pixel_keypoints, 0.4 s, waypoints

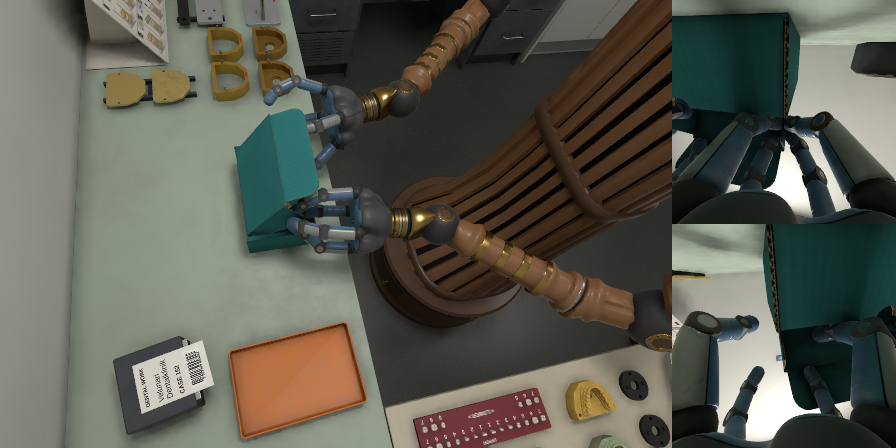R -114 -192 786, -92 31 -25, 34 28 -90, 101, tips 0 -61 179, 55 12 173, 1 60 179, -60 0 179. L -75 -7 721, -99 -3 -15, -8 92 38, 2, tips 0 11 177, 12 0 177, 1 -11 178, -11 0 177. Base. Camera 1624, 12 -39 -91

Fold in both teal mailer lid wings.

R496346512437360516452372503t500497500i546479499m499512499r496500500 L522495502459498502460487505t502478485i464503471m493538469r532494475 B500500500
